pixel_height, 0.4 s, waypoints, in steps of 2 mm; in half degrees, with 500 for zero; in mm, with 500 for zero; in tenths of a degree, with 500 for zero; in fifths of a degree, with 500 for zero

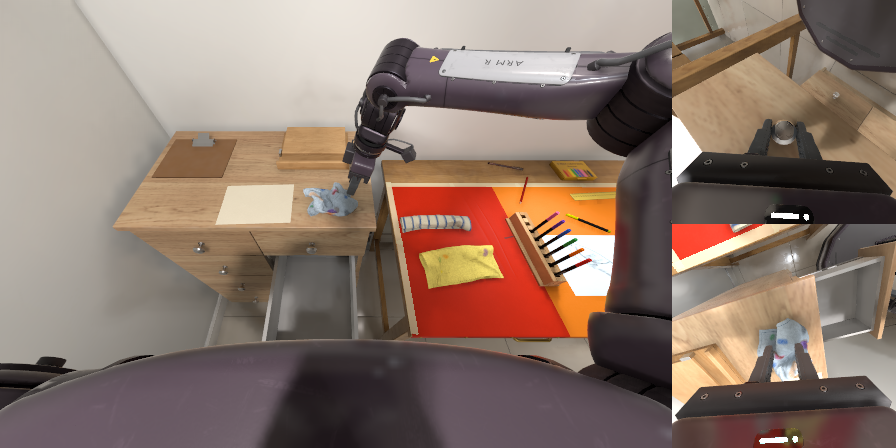R 44 432 414, -20 98 4, -20 0 -98, 30. L -77 825 15, 49 56 67, -75 66 0, 34. Base. Head 0 56. Camera 1424, 0 83 56, 100 0 0

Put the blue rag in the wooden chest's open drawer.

R351184496 L310367299499501499522 B500499500 E499500
